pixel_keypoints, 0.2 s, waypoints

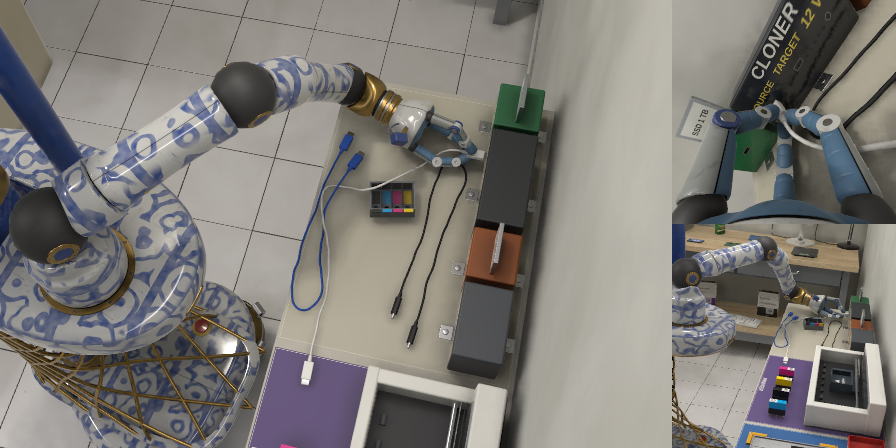R 234 -126 1452, 86 50 -6, -18 42 89, 3, tips 0 -14 144, 4 5 143, -6 5 143. Base. Camera 1303, -4 -43 -90

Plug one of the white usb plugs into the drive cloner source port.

R576347497639385487629408506t500528481i469479467m531481469 B500500500
